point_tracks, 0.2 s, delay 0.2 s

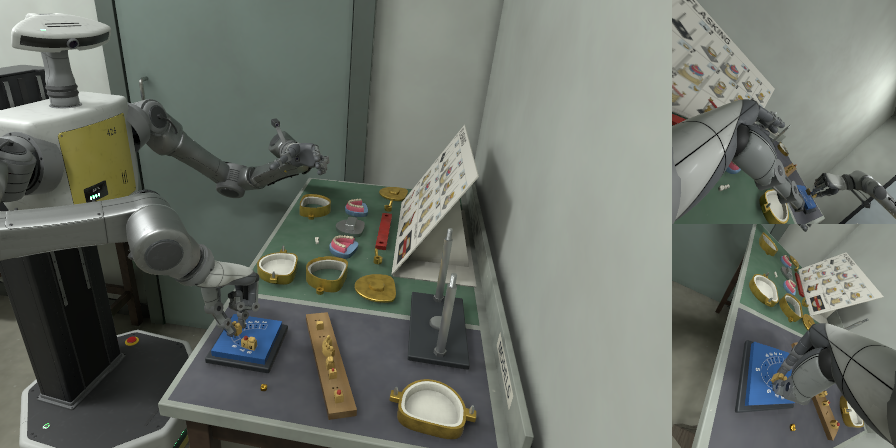R -173 174 804, 10 93 35, 61 -34 72, 2, tips 16 37 134, 17 61 136, 7 49 68, -11 47 60. L -103 -156 1174, -24 44 -86, -96 1 27, 104, tips 9 10 133, 25 -112 135, 7 -113 135, -11 -113 131. Camera 587, 4 -89 -45
0: (222.8, 260.9, 0.762)
1: (231.0, 326.2, 0.797)
2: (240.6, 320.0, 0.812)
3: (0.016, 0.037, 0.134)
4: (0.017, 0.061, 0.136)
5: (0.007, 0.049, 0.068)
6: (-0.011, 0.047, 0.060)
10: (308.3, 147.5, 1.278)
11: (272.1, 163.0, 1.191)
12: (317.7, 160.7, 1.157)
13: (0.009, 0.010, 0.133)
14: (0.025, -0.112, 0.135)
15: (0.007, -0.113, 0.135)
16: (-0.011, -0.113, 0.131)

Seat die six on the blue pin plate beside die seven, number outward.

0: (222.5, 264.0, 0.763)
1: (231.0, 328.7, 0.798)
2: (239.8, 322.9, 0.813)
3: (0.018, 0.049, 0.130)
4: (0.019, 0.049, 0.132)
5: (0.007, 0.048, 0.068)
10: (308.5, 147.7, 1.278)
11: (272.3, 163.1, 1.191)
12: (317.9, 160.8, 1.157)
